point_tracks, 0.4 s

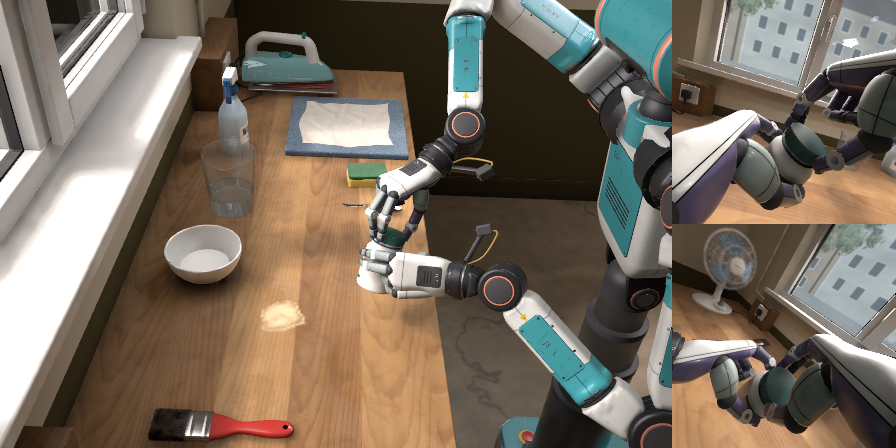R 96 16 1176, -26 91 31, -82 -4 -57, 47, tips 15 15 122, 26 76 123, 7 78 123, -8 29 64, -17 31 56. L 82 61 1192, -50 -10 86, 86 4 50, 58, tips 13 -10 123, 24 -83 123, 6 -83 123, -8 -28 64, -17 -31 57. Camera 897, 3 -80 -59
0: (410.9, 167.5, 1.139)
1: (404.8, 232.7, 1.195)
2: (375.2, 231.3, 1.157)
3: (0.015, 0.015, 0.122)
4: (0.026, 0.076, 0.123)
5: (0.007, 0.078, 0.123)
6: (-0.008, 0.029, 0.064)
7: (-0.017, 0.031, 0.056)
10: (422.8, 267.9, 1.089)
11: (399.5, 257.7, 1.212)
12: (362.7, 256.8, 1.172)
13: (0.013, -0.010, 0.123)
14: (0.024, -0.083, 0.123)
15: (0.006, -0.083, 0.123)
16: (-0.008, -0.028, 0.064)
17: (-0.017, -0.031, 0.057)

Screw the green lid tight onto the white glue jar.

0: (410.4, 167.9, 1.139)
1: (403.7, 236.8, 1.175)
2: (375.4, 227.5, 1.180)
3: (0.022, 0.062, 0.101)
4: (0.021, 0.046, 0.115)
5: (0.006, 0.051, 0.114)
6: (-0.008, 0.029, 0.062)
7: (-0.016, 0.031, 0.057)
10: (423.0, 268.0, 1.089)
11: (396.1, 257.5, 1.208)
12: (366.4, 256.9, 1.176)
13: (0.020, -0.061, 0.102)
14: (0.021, -0.048, 0.117)
15: (0.005, -0.054, 0.114)
16: (-0.008, -0.029, 0.063)
